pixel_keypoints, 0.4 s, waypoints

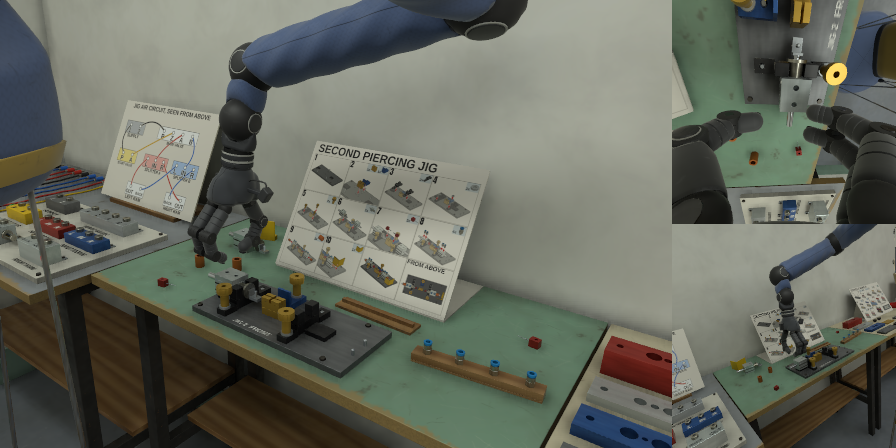R -208 59 1087, -13 94 32, -59 18 -79, 50, tips 0 -37 160, 15 36 161, -15 36 162. Base. Camera 521, 2 -94 -34

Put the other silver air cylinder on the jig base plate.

R398442551413517555385533556t500496506i500504506m500504506 B500500500
